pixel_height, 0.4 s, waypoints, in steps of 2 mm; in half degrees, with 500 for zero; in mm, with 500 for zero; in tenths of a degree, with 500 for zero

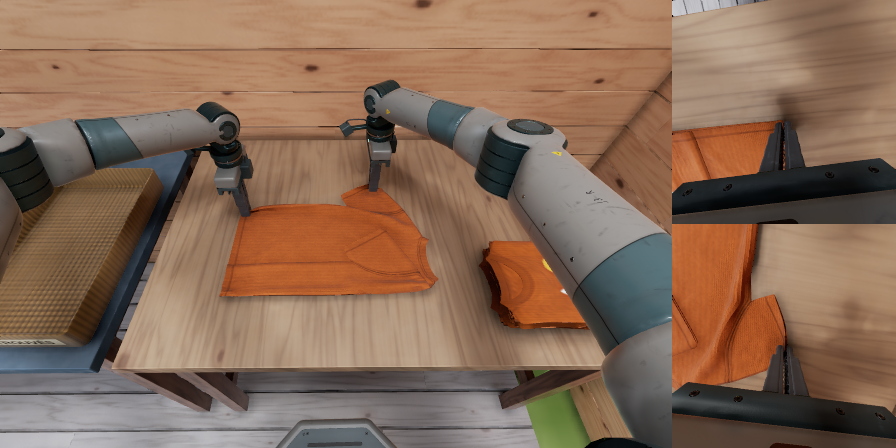R 106 626 646, 0 100 -3, -3 3 100, 4. L -241 626 552, 0 100 -3, -3 3 100, 4. Base. Camera 1440, 0 78 63, 100 0 0

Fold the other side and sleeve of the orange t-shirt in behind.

R372185406500500500502 L244211406500500500502 B500500500
